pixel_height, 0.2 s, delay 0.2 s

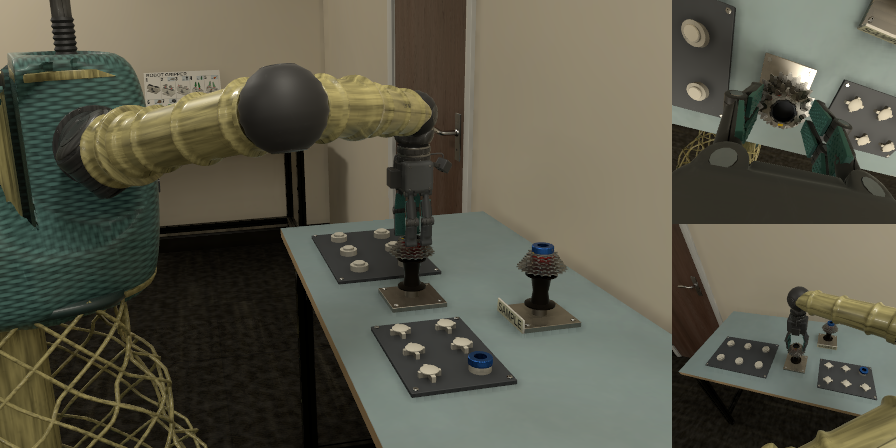R 138 422 1365, -1 100 1, 21 1 -98, 62. Base. Camera 564, -1 28 96, 100 3 0

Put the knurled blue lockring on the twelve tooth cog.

R414226155500490499496 B500500500
